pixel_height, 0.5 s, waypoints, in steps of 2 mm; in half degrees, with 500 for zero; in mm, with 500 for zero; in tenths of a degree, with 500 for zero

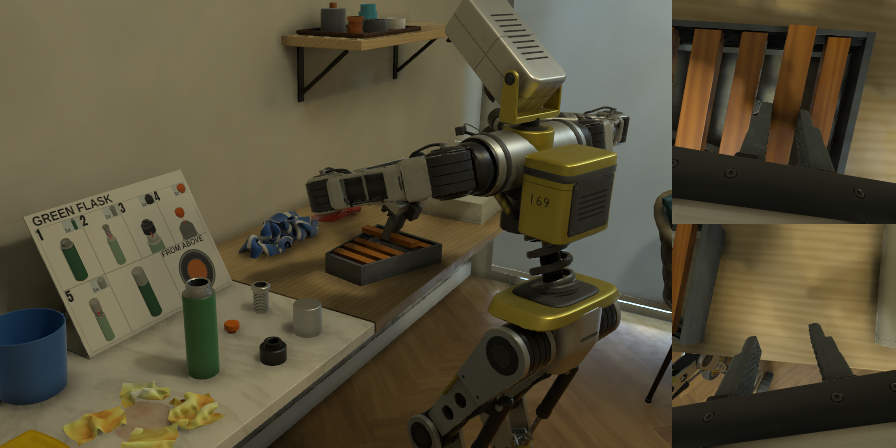R 352 557 1871, -40 91 12, 29 0 96, 50. L 144 634 1716, -31 91 29, 69 0 72, 25. Base. Camera 1491, 0 34 94, 100 0 0

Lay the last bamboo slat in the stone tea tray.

R462187467 L389237422501500499475 B500500500
